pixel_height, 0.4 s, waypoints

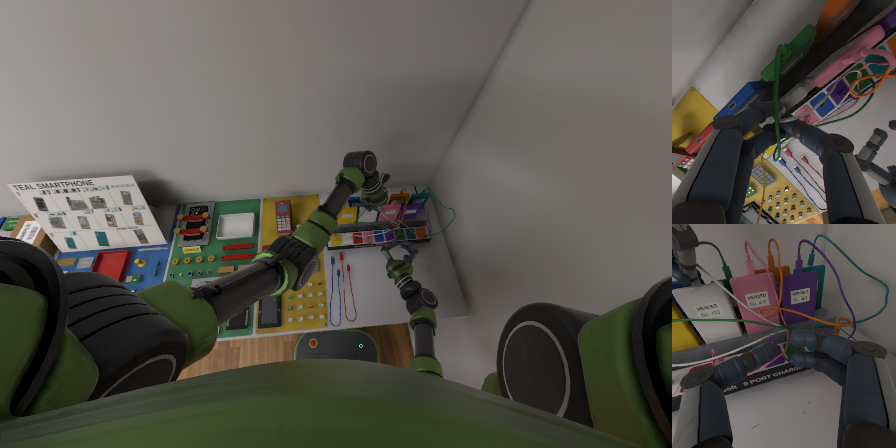R 237 841 372, 17 17 97, 98 0 -17, 13, tips 0 -15 129, 12 14 131, -12 14 131. L 126 774 486, 2 98 20, 75 12 -65, 0, tips 0 2 141, 12 -10 147, -12 6 141. Base. Head 3 62. Camera 953, 0 88 47, 100 0 0

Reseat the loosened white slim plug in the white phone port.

R399241112500500500501t500500500i500500500m500500500 L369205175t500477484i500528484m500512491 B500500500 E500500
